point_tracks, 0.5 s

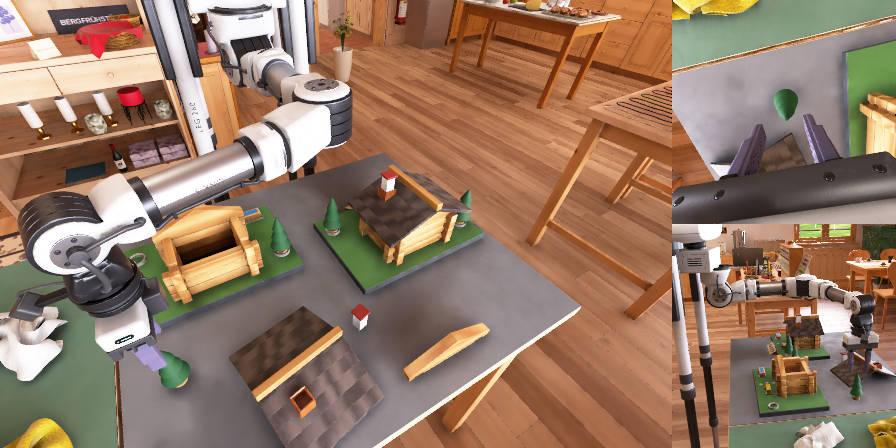R -262 174 470, 0 74 67, -49 -59 64, 48. Base. Camera 1372, 0 -74 -67
0: (114.8, 294.3, 0.389)
1: (156.1, 363.9, 0.448)
2: (149.7, 325.2, 0.492)
base: (0.000, 0.000, 0.000)

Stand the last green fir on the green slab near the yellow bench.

0: (120.5, 302.2, 0.405)
1: (159.7, 368.5, 0.464)
2: (153.2, 330.6, 0.507)
